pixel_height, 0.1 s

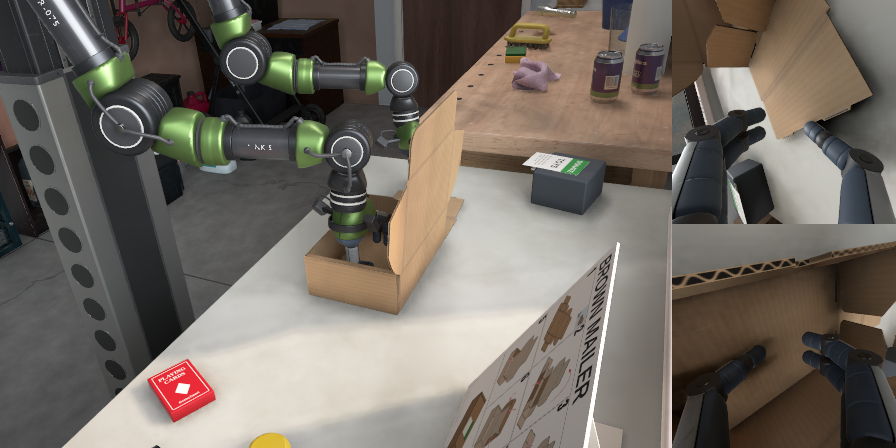R 24 574 912, 30 85 43, 48 -52 70, 39, tips 0 -29 145, 12 28 146, -12 28 146. L 156 565 1167, 24 64 -73, -19 77 61, 42, tips 0 31 146, 12 -28 146, -12 -28 146. Base. Camera 607, -4 49 87, 100 8 0

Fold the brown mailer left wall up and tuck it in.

R373256020501500500527t500474502i500500500m500500500 L426171070499500501498t500498500i500500500m500500500 B500500500
